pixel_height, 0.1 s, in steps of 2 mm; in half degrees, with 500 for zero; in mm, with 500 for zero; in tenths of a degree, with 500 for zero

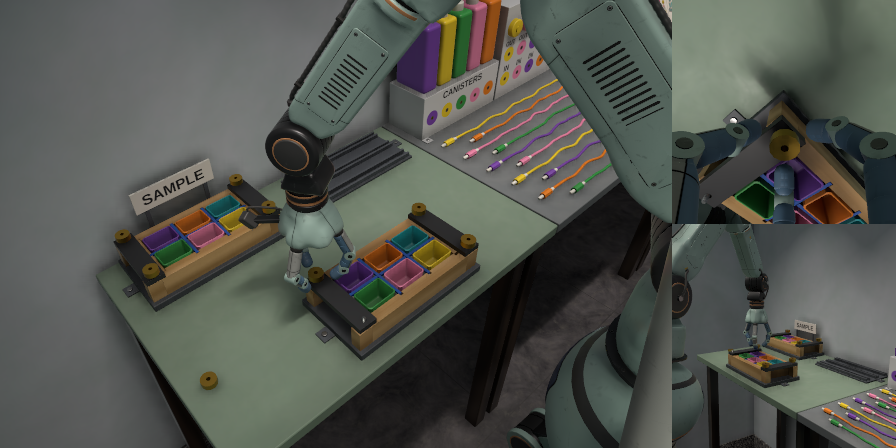R -64 634 591, 0 100 0, 52 0 86, 43, tips 0 -30 146, 26 15 146, -26 15 146. Base. Camera 1496, -3 67 74, 100 5 0

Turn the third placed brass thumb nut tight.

R315271431499445499501t500500500i500500500m500500500
